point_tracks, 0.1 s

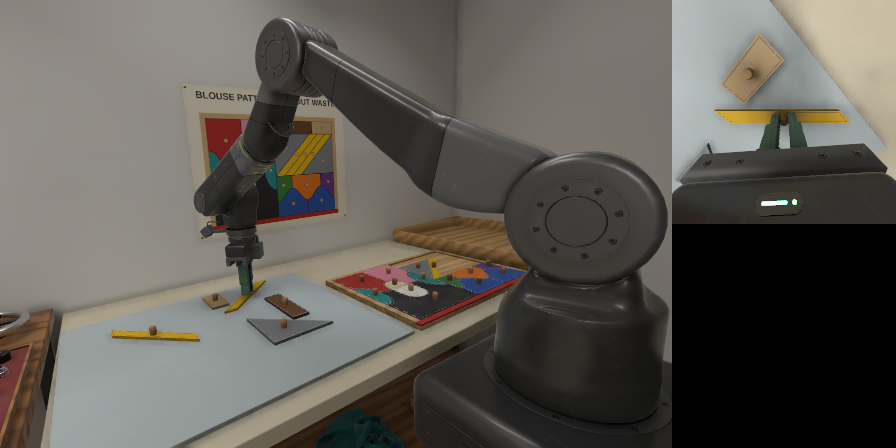R -217 157 845, 5 98 18, 6 -19 98, 12. Base. Camera 1128, -4 -98 -18
0: (241.5, 239.5, 0.823)
1: (244.1, 289.7, 0.829)
2: (248.2, 284.9, 0.860)
base: (0.000, 0.000, 0.000)

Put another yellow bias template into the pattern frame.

0: (241.5, 238.6, 0.823)
1: (244.9, 287.9, 0.835)
2: (247.4, 284.9, 0.855)
